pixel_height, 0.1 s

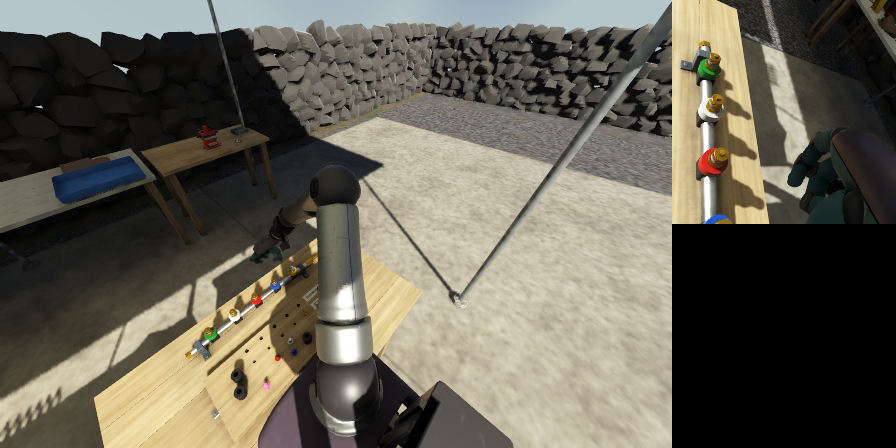R -264 704 544, 0 100 0, -98 0 -20, 22, tips 17 21 106, 17 72 107, 6 43 74, -10 40 66, -21 39 59. Base. Camera 886, 0 68 74, 100 0 0

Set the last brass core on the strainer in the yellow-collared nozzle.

R272267166500490500495t500503499i500498500m500500500r500500499l500501499 B500500500
